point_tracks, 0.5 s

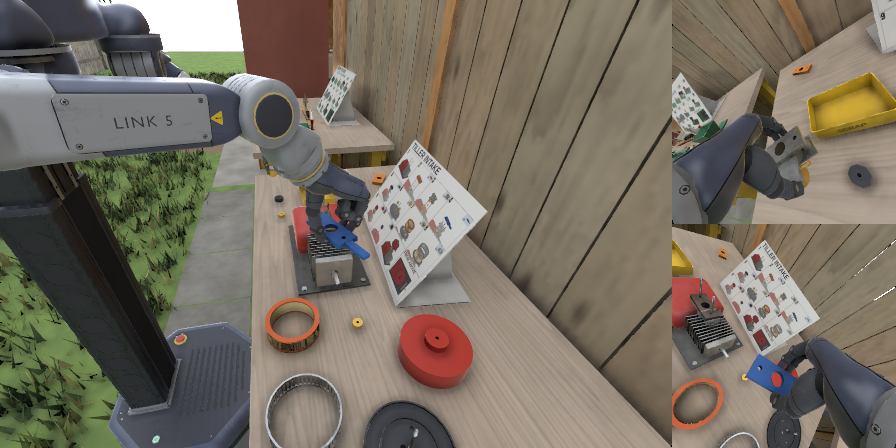R -3 8 497, -2 83 56, 80 -33 51, 35, tips 15 22 124, 23 71 126, 6 72 125, -10 43 56, -22 42 51. L -236 -242 1210, 8 79 61, -82 40 -41, 73, tips 15 -2 125, 24 -90 126, 6 -91 125, -10 -43 56, -22 -42 51. Base. Camera 606, 1 -83 -56
0: (334.1, 159.5, 0.430)
1: (319.5, 233.7, 0.483)
2: (345.8, 222.6, 0.511)
3: (0.015, 0.022, 0.124)
4: (0.023, 0.071, 0.126)
5: (0.006, 0.072, 0.125)
6: (-0.010, 0.043, 0.056)
7: (-0.022, 0.042, 0.051)
10: (270.3, 134.3, 1.137)
11: (266.0, 166.8, 1.191)
12: (286.8, 159.5, 1.229)
13: (0.015, -0.002, 0.125)
14: (0.024, -0.090, 0.126)
15: (0.006, -0.091, 0.125)
16: (-0.010, -0.043, 0.056)
17: (-0.022, -0.042, 0.051)
base: (0.000, 0.000, 0.000)

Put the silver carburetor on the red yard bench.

0: (334.0, 159.5, 0.430)
1: (323.1, 232.0, 0.487)
2: (342.4, 223.9, 0.507)
3: (0.016, 0.043, 0.119)
4: (0.022, 0.059, 0.123)
5: (0.006, 0.063, 0.122)
6: (-0.010, 0.044, 0.056)
7: (-0.021, 0.041, 0.051)
10: (268.3, 144.6, 1.218)
11: (266.0, 174.0, 1.275)
12: (282.1, 167.8, 1.309)
13: (0.016, -0.024, 0.125)
14: (0.023, -0.081, 0.126)
15: (0.006, -0.080, 0.124)
16: (-0.011, -0.043, 0.056)
17: (-0.021, -0.041, 0.052)
